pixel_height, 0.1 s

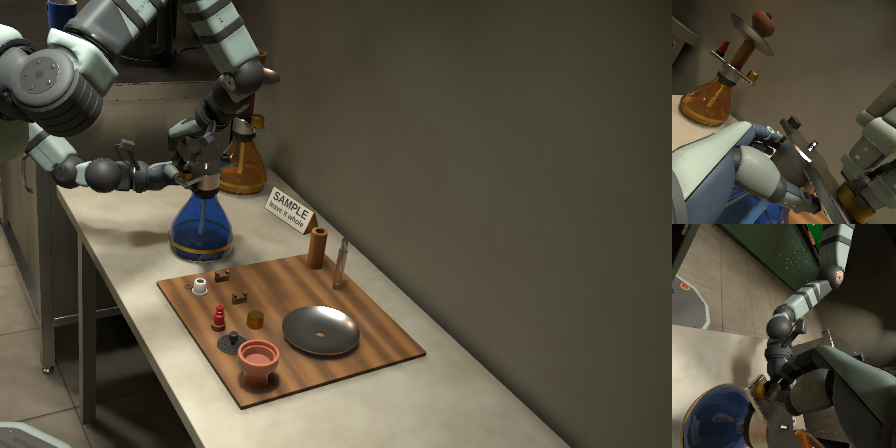R -201 621 1344, 7 98 16, -92 0 39, 6, tips 13 30 105, 20 49 105, 6 49 105, -8 36 47. L -170 675 1399, 92 1 -40, -40 0 -92, 75, tips 13 5 105, 18 -83 106, 4 -83 105, -10 -84 102. Base. Camera 834, 7 46 88, 99 -15 0

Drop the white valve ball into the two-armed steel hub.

R185166208500502500494t500500499i499500500m500499500r500500500 L204179158500500500501t500500500i500501500m500500500r500500500 B500500500
